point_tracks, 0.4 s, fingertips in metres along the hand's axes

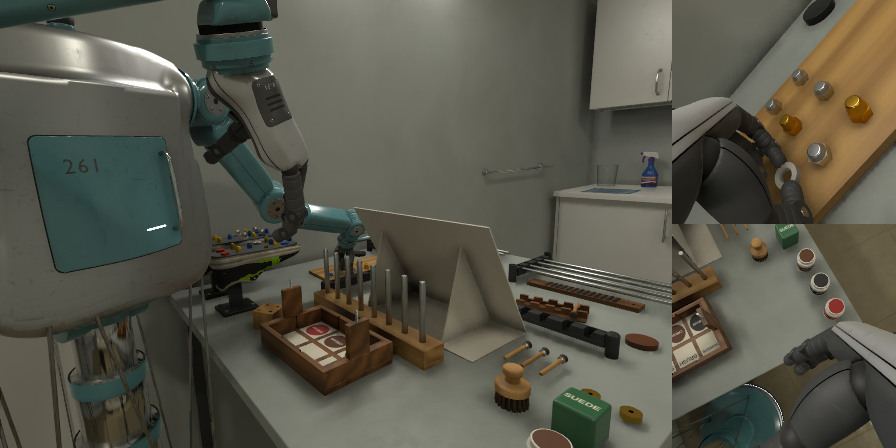R -97 -37 426, -45 56 69, 72 69 -9, 96, tips 15 -12 123, 21 106 124, 4 106 125. L 32 171 1302, 5 98 19, 41 16 -90, 8, tips 19 -30 106, 18 -62 108, 7 -44 67. Base. Camera 416, -4 -98 -18
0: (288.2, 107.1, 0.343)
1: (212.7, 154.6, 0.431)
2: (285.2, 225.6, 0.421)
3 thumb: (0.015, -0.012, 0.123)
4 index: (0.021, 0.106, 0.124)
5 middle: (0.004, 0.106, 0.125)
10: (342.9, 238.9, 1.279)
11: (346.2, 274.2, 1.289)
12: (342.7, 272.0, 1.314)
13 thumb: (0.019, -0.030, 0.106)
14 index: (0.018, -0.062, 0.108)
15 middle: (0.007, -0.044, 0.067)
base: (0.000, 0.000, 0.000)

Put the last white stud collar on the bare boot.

0: (288.7, 107.0, 0.343)
1: (213.2, 154.4, 0.431)
2: (285.5, 225.3, 0.422)
10: (342.6, 238.7, 1.278)
11: (345.3, 273.7, 1.291)
12: (342.8, 272.1, 1.309)
13 thumb: (0.018, -0.039, 0.102)
14 index: (0.020, -0.050, 0.102)
15 middle: (0.007, -0.045, 0.063)
